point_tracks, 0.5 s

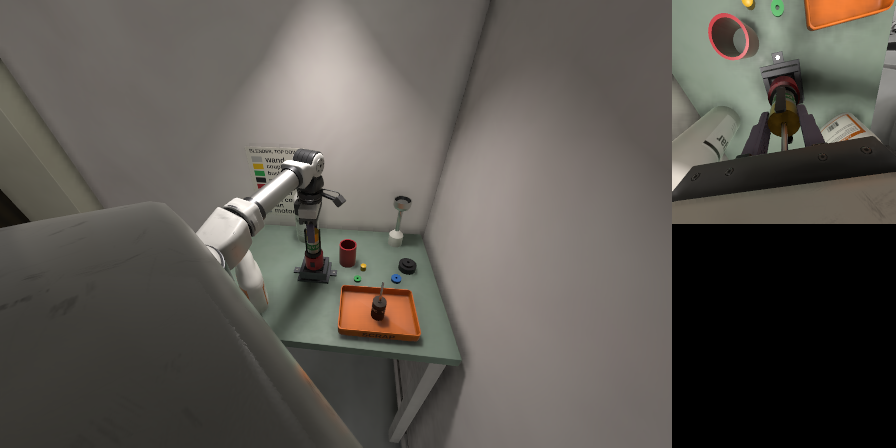R -71 32 686, -1 82 57, -8 57 -82, 37. Base. Head 46 35. Camera 1478, 0 -82 -57
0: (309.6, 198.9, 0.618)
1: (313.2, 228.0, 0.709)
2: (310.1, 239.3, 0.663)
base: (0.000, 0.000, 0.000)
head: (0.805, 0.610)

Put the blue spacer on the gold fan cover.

0: (310.0, 199.5, 0.619)
1: (314.0, 226.7, 0.719)
2: (309.8, 241.9, 0.656)
